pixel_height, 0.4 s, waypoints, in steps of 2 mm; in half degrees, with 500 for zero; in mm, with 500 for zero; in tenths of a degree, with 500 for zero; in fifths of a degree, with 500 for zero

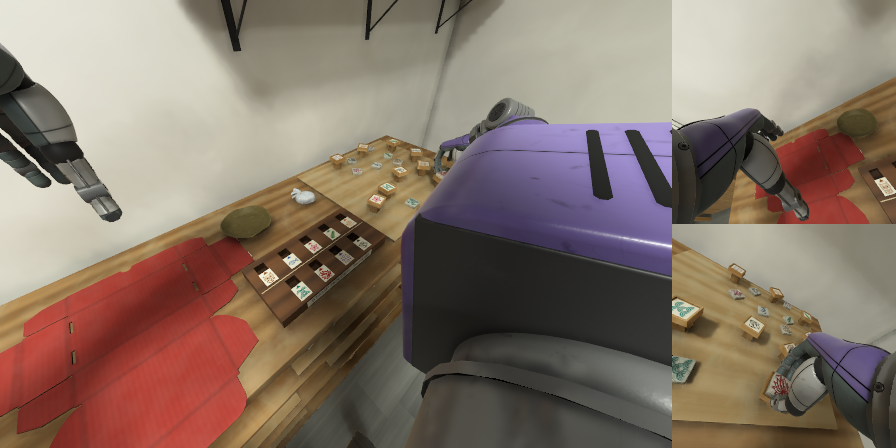R 346 371 635, 1 100 0, -40 0 92, 29, tips 15 24 124, 24 67 125, 7 67 125, -10 42 56. L -257 131 195, 0 100 0, 79 0 -61, 96, tips 15 12 123, 21 -106 124, 4 -106 125, -13 -107 122. Base. Head -52 43. Camera 1240, 0 68 73, 100 0 0

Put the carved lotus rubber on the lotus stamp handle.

R443172434500500500499t500499500i500501500m500501500r500500500 L087186554
